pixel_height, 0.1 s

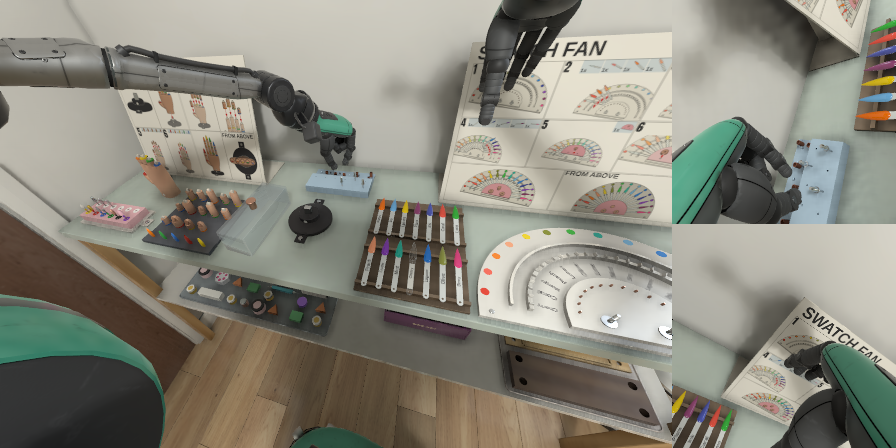R 200 146 370, 0 100 0, 41 0 91, 96, tips 15 -12 123, 21 106 124, 4 106 125, -13 107 122, -28 104 102. L -22 312 506, -2 98 19, -88 7 -47, 5, tips 15 -33 125, 15 -61 126, 7 -43 74, -10 -41 66, -22 -39 59. Camera 403, -7 71 70, 100 10 0

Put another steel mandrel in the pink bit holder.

R487097257500500500500 L340168070501501499501t500500500i500500500m500500500r500500499l500500500
